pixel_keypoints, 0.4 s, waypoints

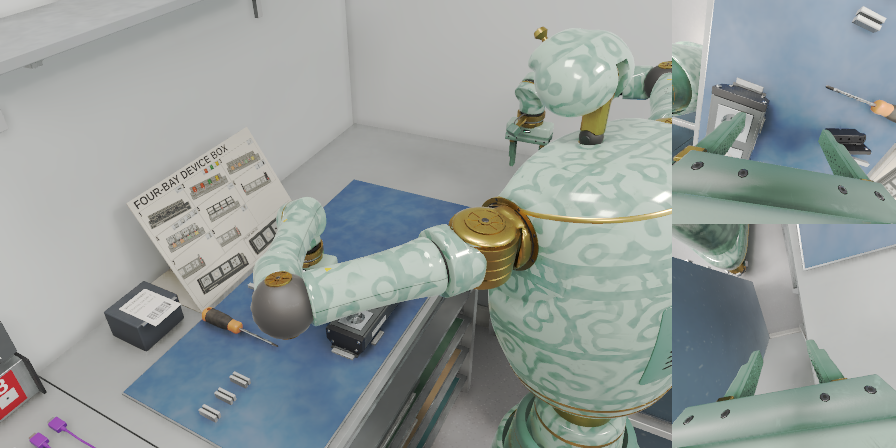R 514 -164 1565, 8 82 57, -85 -24 47, 61. L -47 164 1191, 9 82 56, -91 -16 38, 102. Base. Camera 904, -8 -82 -56

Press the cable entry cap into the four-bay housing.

R692348500 L422519569405583557457588576 B500500500
